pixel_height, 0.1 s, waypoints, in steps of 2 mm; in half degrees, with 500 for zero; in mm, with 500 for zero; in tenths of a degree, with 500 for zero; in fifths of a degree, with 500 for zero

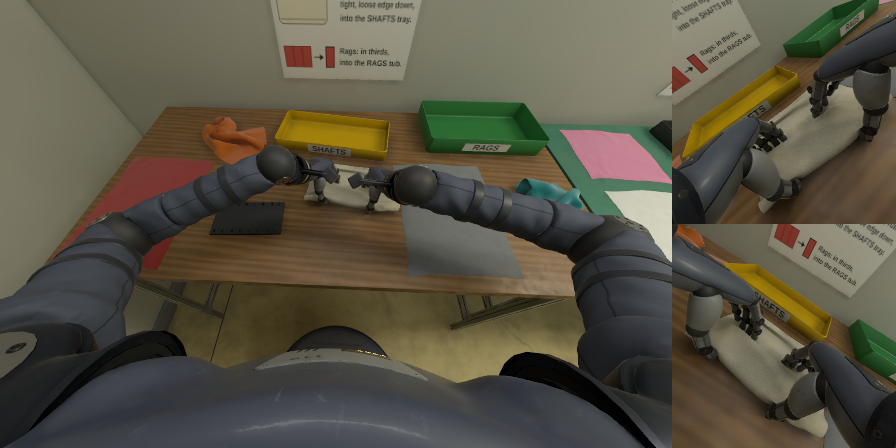R 86 482 387, -20 98 7, -2 -8 100, 70, tips 15 8 127, 21 90 128, 4 96 126, -13 95 122, -28 95 107. L -19 484 412, 21 98 0, -38 8 -92, 61, tips 15 -12 125, 21 -88 126, 4 -87 125, -13 -85 122, -27 -85 109. Base. Head 3 58. Camera 1352, 0 85 53, 100 0 0

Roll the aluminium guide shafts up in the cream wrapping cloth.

R366197433499500500498t501502500i500501499m500499500r500500500l500500500 L328190434498500501486t500500499i500504500m500502500r500503500l500501500 B500500500 E501498
